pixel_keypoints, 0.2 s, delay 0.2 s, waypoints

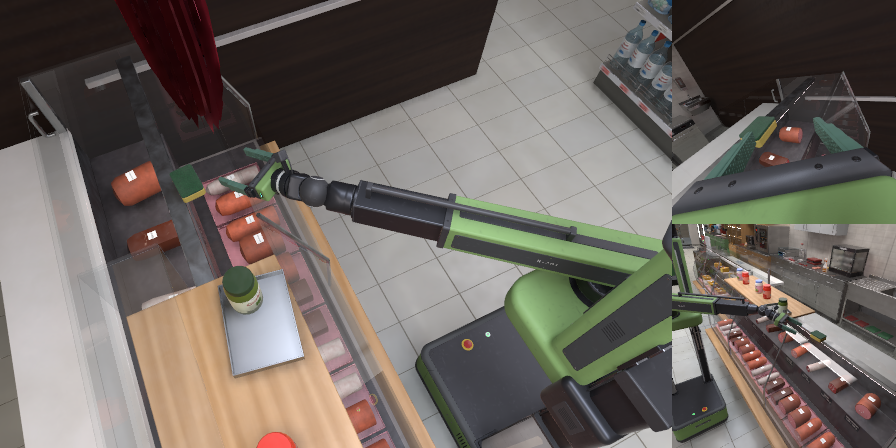R -259 -150 1313, -82 -29 50, 52 -75 41, 98. Camera 2312, -2 -49 -87

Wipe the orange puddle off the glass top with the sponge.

done
